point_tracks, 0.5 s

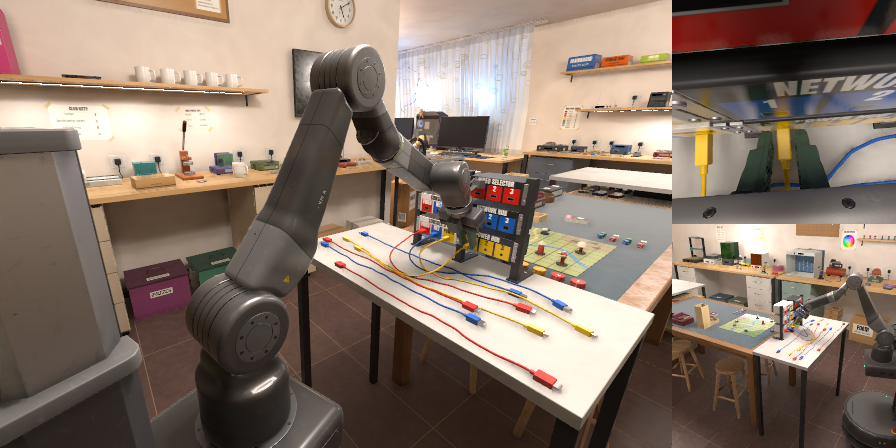R 370 51 898, 41 73 55, 60 24 -76, 19. Base. Camera 399, 0 -95 -30
0: (458.6, 209.0, 0.832)
1: (460.7, 239.2, 0.913)
2: (473.4, 243.2, 0.883)
base: (0.000, 0.000, 0.000)

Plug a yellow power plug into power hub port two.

0: (455.4, 202.9, 0.808)
1: (460.9, 235.1, 0.884)
2: (473.7, 239.9, 0.848)
